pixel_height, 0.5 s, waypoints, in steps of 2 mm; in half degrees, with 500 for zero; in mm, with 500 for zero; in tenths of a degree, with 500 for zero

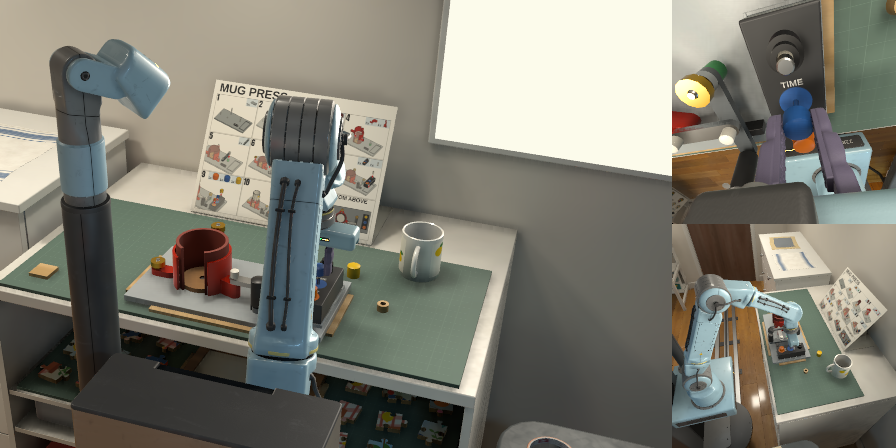R 2 795 1367, 0 100 1, 96 0 -29, 21. Base. Camera 1762, 2 46 89, 100 -5 0

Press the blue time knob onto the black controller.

R312270477499500501479 B500500500
